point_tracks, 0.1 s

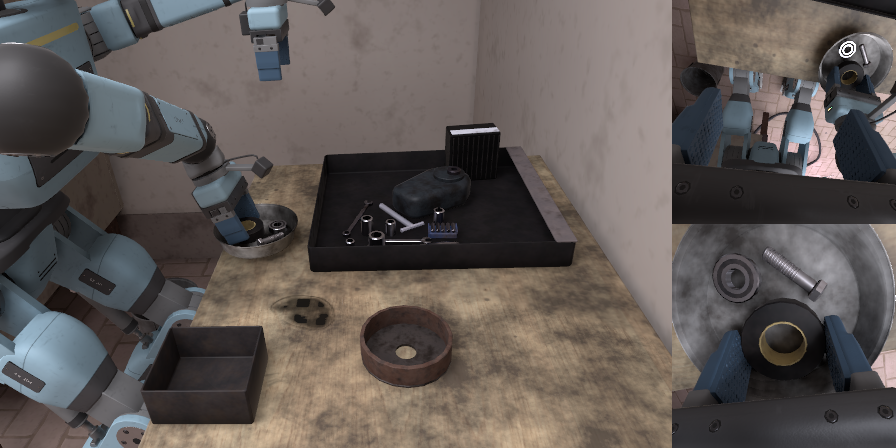R -167 2 957, 40 81 43, -14 52 -85, 62. L -110 -285 963, 7 86 51, -6 52 -85, 94. Camera 519, -7 -86 -51
0: (207.4, 166.5, 0.906)
1: (247.7, 212.3, 0.992)
2: (234.7, 236.3, 0.922)
10: (264.8, -7.5, 0.901)
11: (268.7, 73.3, 0.914)
12: (278.6, 56.5, 1.011)

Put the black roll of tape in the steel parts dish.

0: (207.9, 168.7, 0.908)
1: (248.8, 212.8, 0.998)
2: (234.2, 239.8, 0.920)
10: (264.8, -7.4, 0.901)
11: (268.7, 73.3, 0.914)
12: (278.6, 56.5, 1.011)
